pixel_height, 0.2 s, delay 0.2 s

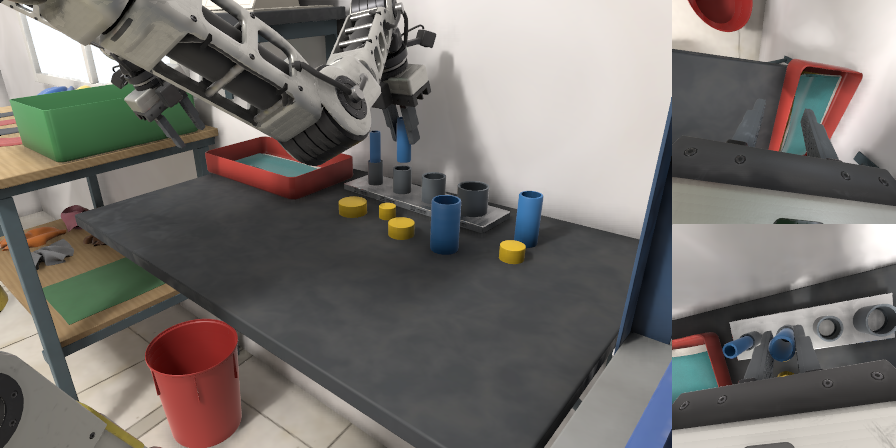R 109 218 853, 26 93 26, 71 0 -70, 24. L -301 230 984, 33 88 34, 62 -47 63, 45. Base. Camera 335, -2 41 91, 100 4 0

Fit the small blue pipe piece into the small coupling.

R403137109500500500492 L187131106 B500500500
